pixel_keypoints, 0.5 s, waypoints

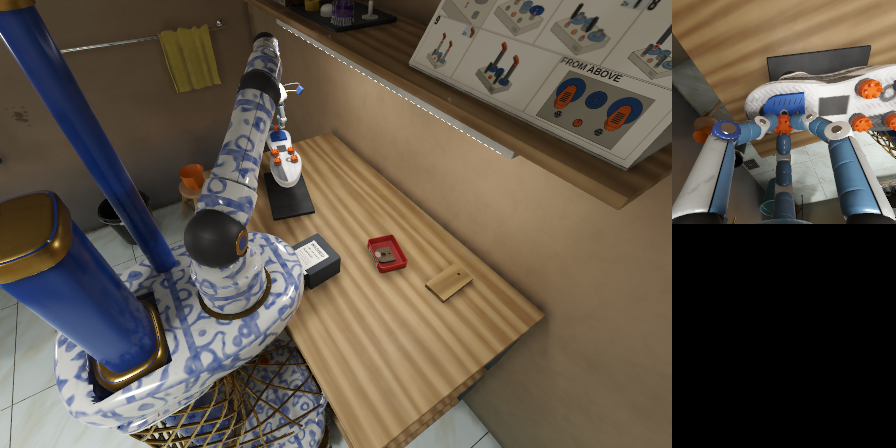R -207 -346 1125, 0 69 72, -34 68 -65, 17, tips 0 -16 146, 14 8 146, -15 8 146. Base. Camera 807, 1 -70 -72

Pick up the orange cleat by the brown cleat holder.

R437309514443356509440361518t500509496i488494494m511493494 B500500500
